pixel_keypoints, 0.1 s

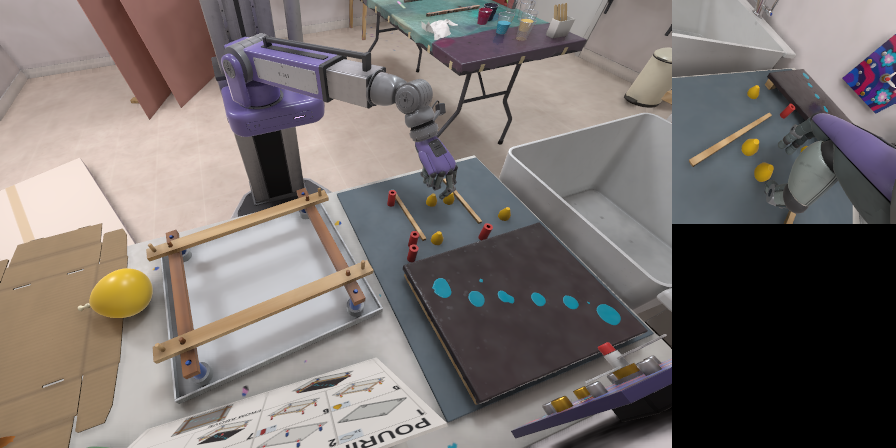R 258 -98 815, 3 65 76, 55 62 -55, 48, tips 15 16 122, 23 79 123, 7 79 123, -9 32 78, -18 32 70. Base. Camera 639, -3 -64 -76

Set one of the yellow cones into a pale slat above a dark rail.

R607395519589442513605460521t500506500i500493500m500493500r500500500l500500501 B500500500
